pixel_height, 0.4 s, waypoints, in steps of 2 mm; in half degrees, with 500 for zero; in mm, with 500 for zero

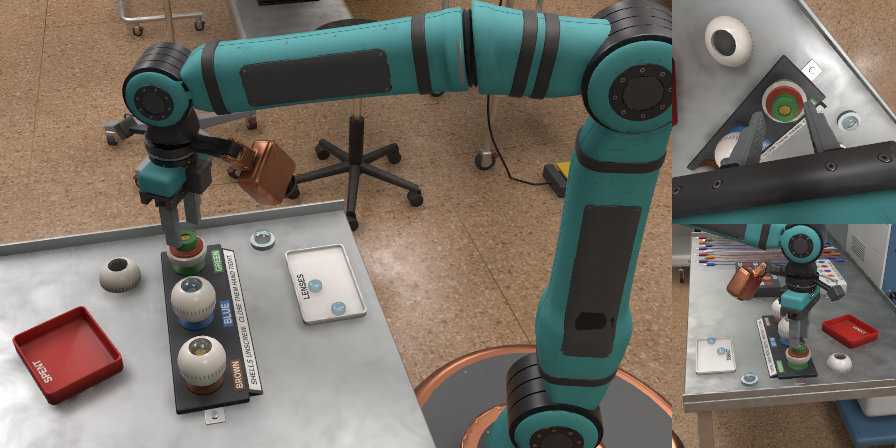R -204 712 867, 0 100 0, 35 1 94, 44. Camera 1655, 1 63 78, 100 -1 0

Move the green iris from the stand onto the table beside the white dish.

R184235463501501500500
